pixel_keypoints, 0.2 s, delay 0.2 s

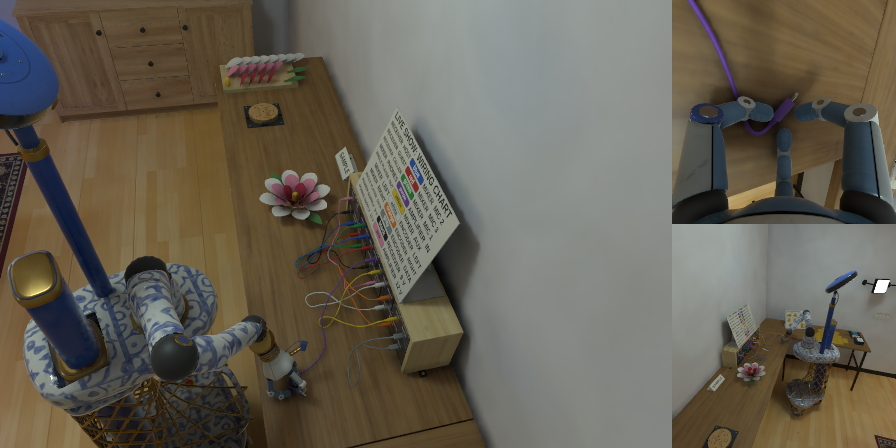R -118 484 1470, 43 80 42, -12 51 -85, 27, tips 0 -22 132, 19 11 133, -19 11 133. Base. Camera 1430, 5 -67 -74

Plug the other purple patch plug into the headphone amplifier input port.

R439705502460736504457759500t500500500i500500499m500500500
